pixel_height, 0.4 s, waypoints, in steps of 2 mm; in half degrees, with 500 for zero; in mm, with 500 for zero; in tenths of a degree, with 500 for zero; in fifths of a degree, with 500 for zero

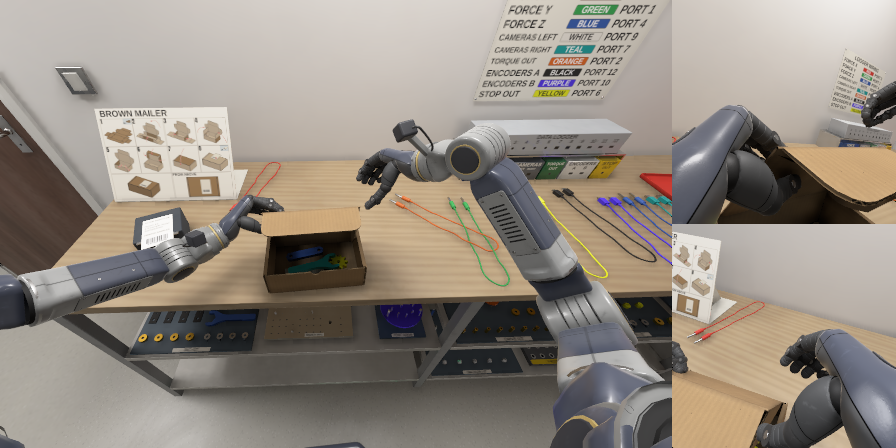R 65 347 464, -55 83 2, -12 -9 99, 68, tips 15 5 124, 21 88 125, 4 88 125, -12 89 122, -27 91 109. L -127 423 463, 91 36 22, 0 51 -86, 3, tips 16 -31 123, 21 -49 125, 5 -50 124, -12 -50 121, -27 -52 108. Base. Head -5 44. Camera 1473, 0 70 72, 100 0 0

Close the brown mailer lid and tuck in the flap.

R323209549500504469499t500500500i500500500m500500500r500500500l500500500 L282225516525499513497t502471487i497521489m500509494r500502499l500500500 B500500500 E499500
